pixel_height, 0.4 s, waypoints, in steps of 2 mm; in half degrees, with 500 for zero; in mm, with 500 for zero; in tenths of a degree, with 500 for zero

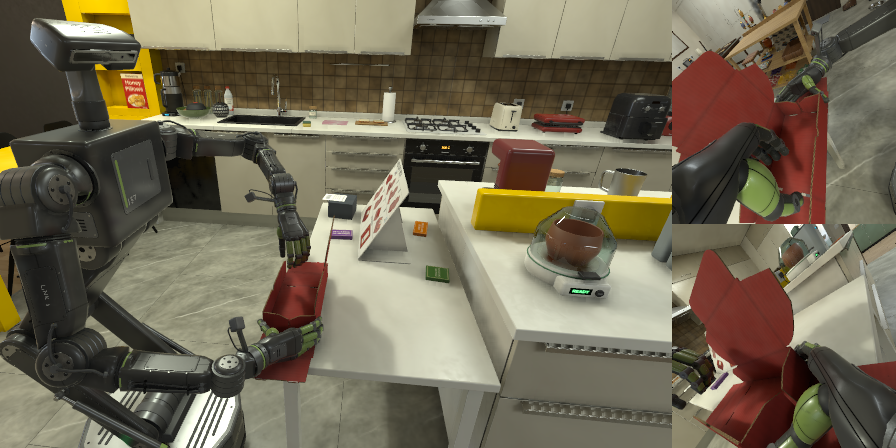R -105 616 714, -1 22 98, 100 -4 2, 96, tips 16 -26 115, 21 123 112, 4 122 115, -12 122 112, -26 117 92. L -132 543 899, -8 100 -6, -49 2 87, 52, tips 15 -13 124, 21 -80 126, 4 -81 125, -12 -81 122, -28 -83 109. Base. Camera 1394, 1 43 90, 100 -2 0

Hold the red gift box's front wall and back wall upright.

R286323381507499508500t500514506i500494503m500492504r500498501l498498502 L287250428489470517498t500499500i500501500m500501500r500500500l500501500 B500500500
